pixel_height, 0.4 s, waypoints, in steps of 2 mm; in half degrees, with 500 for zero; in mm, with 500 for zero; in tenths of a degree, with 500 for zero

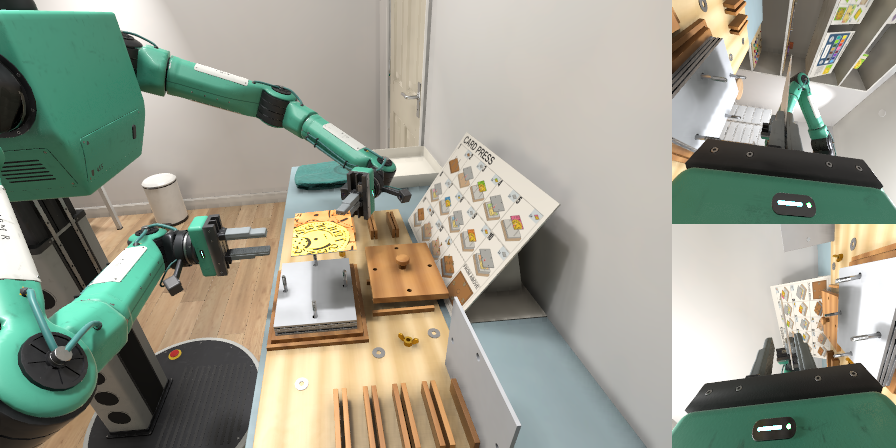R -166 359 552, 100 0 5, 0 100 0, 30. L -11 359 646, -46 1 -89, -2 -100 0, 1. Base. Camera 1360, -4 51 86, 100 7 0

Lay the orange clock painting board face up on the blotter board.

R291238500 L341212500499500502499 B500500500
